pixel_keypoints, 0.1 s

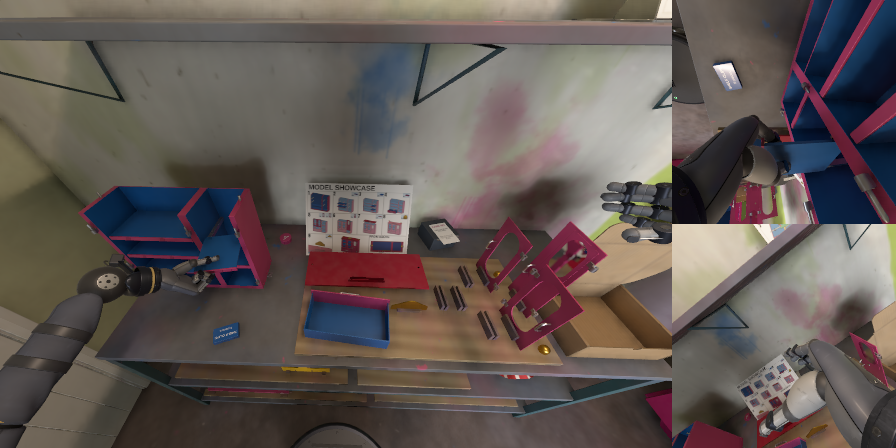R 374 -18 288, -77 -13 62, 59 -52 62, 96, tips 15 -12 123, 21 106 124, 4 106 125, -13 107 122, -28 104 102. L -341 103 633, 67 -50 55, -7 -78 -62, 0, tips 9 -39 123, 18 -50 124, 9 -52 123, -10 -43 55, -22 -41 51. Base. Camera 1568, 0 -73 -68

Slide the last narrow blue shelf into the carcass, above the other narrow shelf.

R917502477810521480787452484t500500500 L335594491379549491382556492t510466483i501513494m496513493r500500500l500500500 B499500499
